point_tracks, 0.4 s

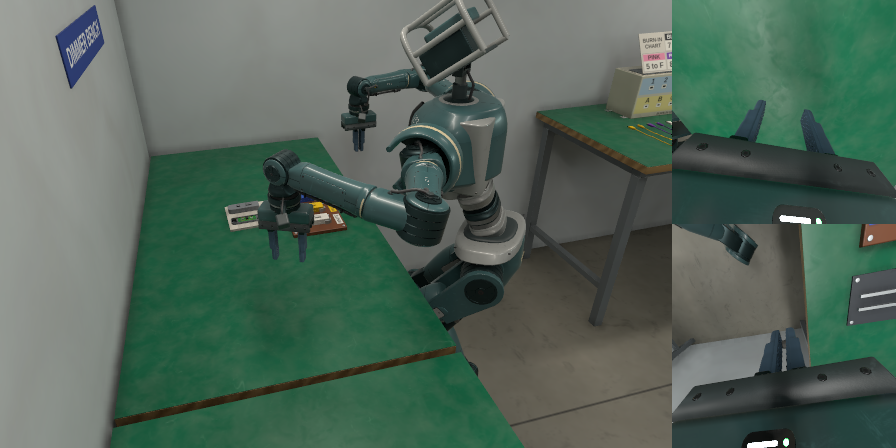R 78 -264 1746, 2 86 51, -95 17 -26, 7. L -104 67 1122, 2 86 50, -98 -8 18, 50. Base. Camera 1560, -2 -86 -50
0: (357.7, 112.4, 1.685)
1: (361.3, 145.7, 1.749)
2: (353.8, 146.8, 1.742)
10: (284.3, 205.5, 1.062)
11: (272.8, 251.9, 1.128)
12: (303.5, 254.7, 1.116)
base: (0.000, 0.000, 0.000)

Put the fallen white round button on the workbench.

0: (357.6, 112.5, 1.685)
1: (360.9, 145.8, 1.749)
2: (354.1, 146.8, 1.742)
10: (284.2, 205.6, 1.062)
11: (272.7, 252.0, 1.128)
12: (303.4, 254.8, 1.116)
base: (0.023, -0.007, 0.187)
